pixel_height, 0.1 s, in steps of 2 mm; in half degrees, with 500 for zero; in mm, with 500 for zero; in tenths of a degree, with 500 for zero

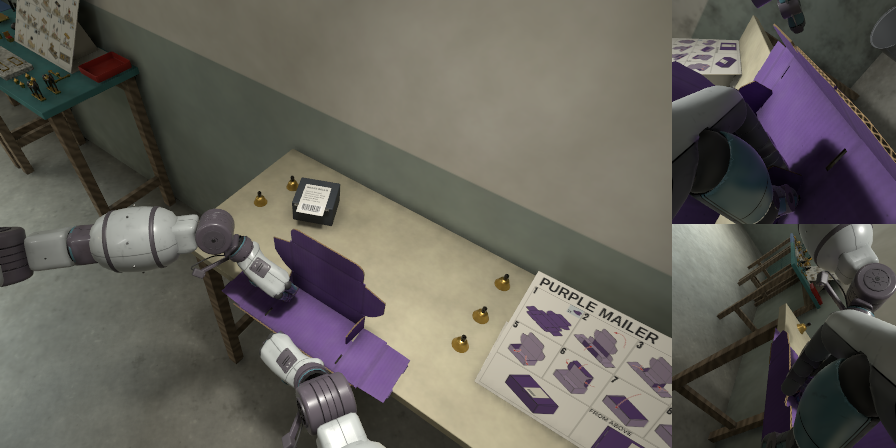R -70 939 443, 11 87 48, -74 -25 62, 27, tips 21 25 153, 22 90 154, 9 54 93. L -98 986 634, 31 92 25, -78 10 62, 0, tips 21 -48 152, 25 -66 155, 9 -56 79. Base. Camera 1809, 2 75 66, 100 -3 0

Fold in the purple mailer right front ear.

R299362433505505519501t500501500i500501500m500500500 L286297402498501501500t503480493i504524489m500501500 B500500500
